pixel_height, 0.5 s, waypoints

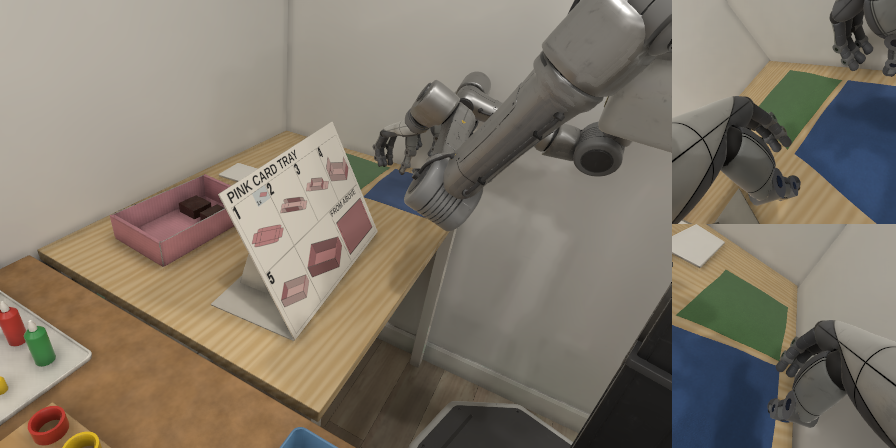R 302 516 1250, 0 100 0, -72 0 69, 38, tips 14 25 134, 25 78 135, 6 81 135, -11 81 131. L 197 498 1087, 0 100 -1, 59 -1 -81, 41, tips 14 -24 133, 25 -80 135, 6 -83 135, -11 -82 132. Base. Camera 630, 4 54 84, 100 -7 0

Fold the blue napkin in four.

R406136134500490500502t499498500m500499500r500499500 L382155133501488501494t500498500i500503499m500503500r500503500 B500500500
